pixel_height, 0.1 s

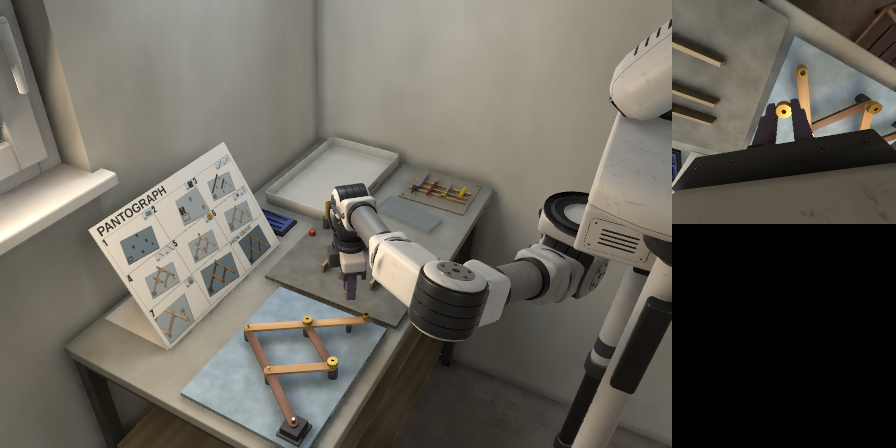R 34 823 901, 0 100 0, 15 0 -99, 20. Camera 928, 0 59 81, 100 -1 0

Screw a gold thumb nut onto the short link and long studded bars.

R331301106500448501492
